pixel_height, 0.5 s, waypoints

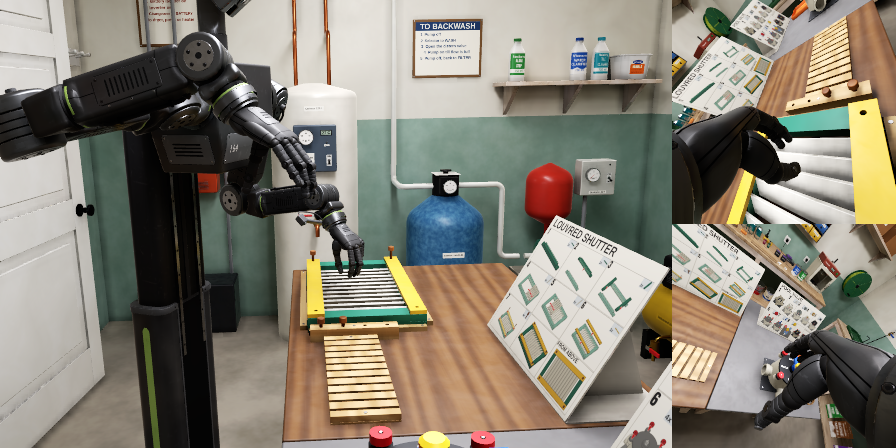R -84 126 817, 0 100 0, 94 0 -33, 81, tips 13 -10 103, 18 89 104, 3 90 105, -11 90 102, -24 88 86. L 18 425 1386, 1 100 0, -68 1 74, 27, tips 12 -19 104, 20 -59 105, 5 -59 106, -8 -33 56, -18 -33 50. Base. Camera 539, 0 21 98, 100 2 0

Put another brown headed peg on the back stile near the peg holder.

R277187413500500500500 L341295095500518501501i500500500m500500500r500500500l500500499 B500500500
